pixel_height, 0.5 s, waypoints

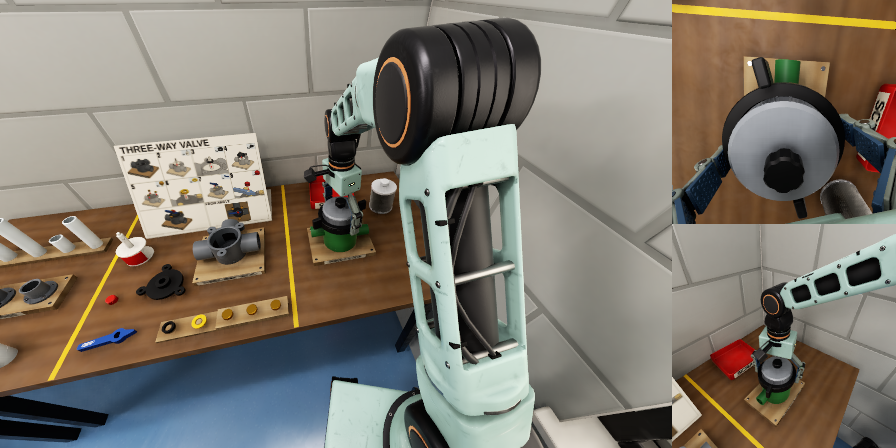R 15 495 514, 1 100 1, -52 0 86, 131. Camera 613, 0 71 70, 100 0 0

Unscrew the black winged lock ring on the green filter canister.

R340217118499375500488
